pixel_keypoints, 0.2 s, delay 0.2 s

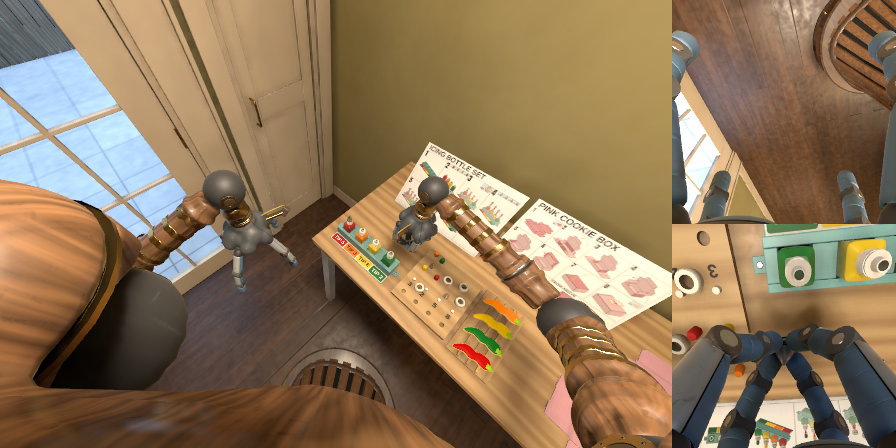R 272 67 924, 0 56 83, 12 -82 56, 13, tips 0 -16 179, 17 0 179, 0 17 178, -16 0 179. L -230 88 744, 0 56 83, 96 24 -16, 195, tips 0 110 179, 110 0 179, 0 -110 179, -110 0 179. Base. Camera 935, 0 -56 -83

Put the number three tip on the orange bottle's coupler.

R553481511547513514547506506t500506497i490500495m500492496r510500495 L412510500456556500392529500 B500500500
